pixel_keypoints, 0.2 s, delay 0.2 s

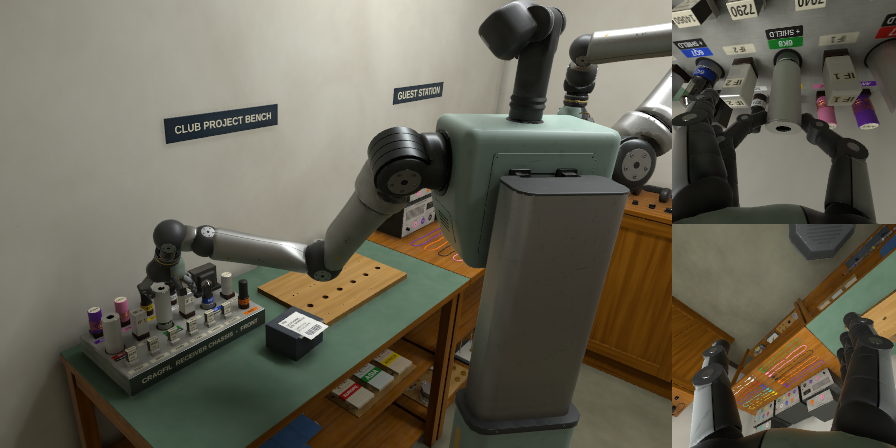R 639 -185 1402, -4 92 38, -99 2 -14, 126, tips 0 -75 145, 23 74 147, 0 74 147, -23 74 147. L -455 176 1303, -33 63 70, -79 22 -58, 33, tips 0 26 144, 23 -79 145, 0 -24 146, -23 -83 144. Base. Camera 845, 4 -92 -38

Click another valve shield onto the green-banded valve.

R734337500 L332565503319607506334601500t500474490i500503501m500540480r500495496 B500500500
